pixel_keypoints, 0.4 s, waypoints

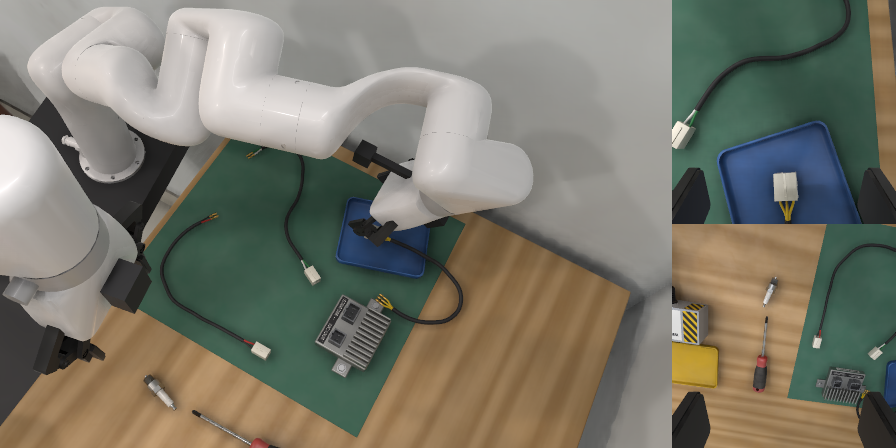R -226 82 602, -7 43 90, 33 -84 43, 89. L 59 -32 931, -54 10 83, 48 -78 41, 89. Camera 934, 7 -43 -90

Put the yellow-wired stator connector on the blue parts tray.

R238554500249696500302551500 L571411454536394460503475458
